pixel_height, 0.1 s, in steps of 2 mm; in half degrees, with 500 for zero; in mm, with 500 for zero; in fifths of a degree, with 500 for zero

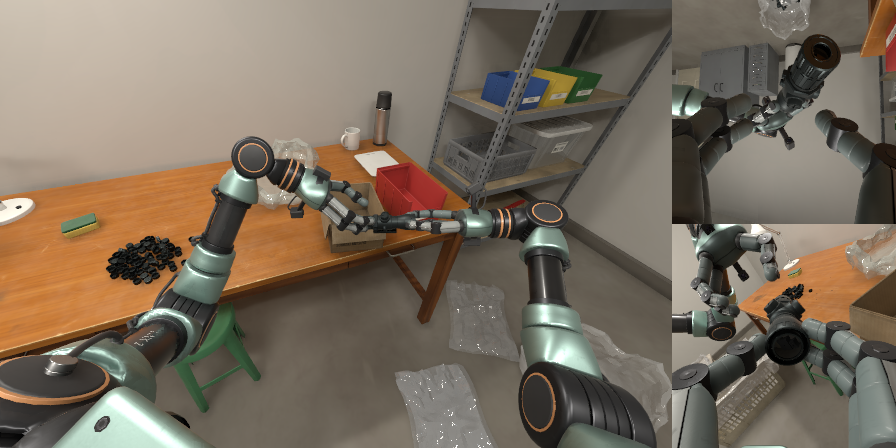R 165 371 442, -97 15 20, 24 45 86, 25, tips 0 -20 144, 12 22 147, -12 21 146. L 55 338 437, 85 52 1, 0 -3 100, 52, tips 0 35 145, 12 -34 146, -12 -34 147. Head 25 40. Camera 1373, 0 65 76, 100 0 0

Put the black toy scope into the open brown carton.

R410220501483497494485t500532482i500470487m500472488 L370212514512500502501t500501500i500499500m500500500
